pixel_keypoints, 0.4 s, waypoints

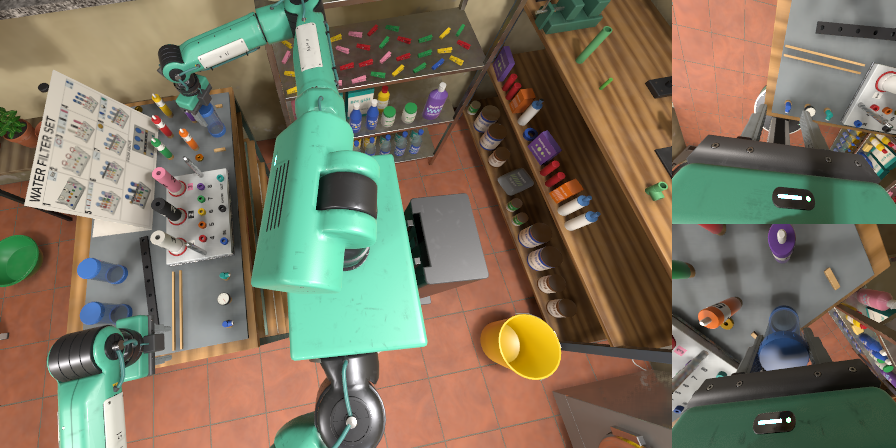R -428 -363 996, 2 31 95, 34 -90 28, 56. L -381 265 661, 2 32 95, -21 -93 31, 50. Base. Camera 1836, -1 -31 -95

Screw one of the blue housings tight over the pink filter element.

R337276404353335416362309415 L292683500328653500329702500 B500500500
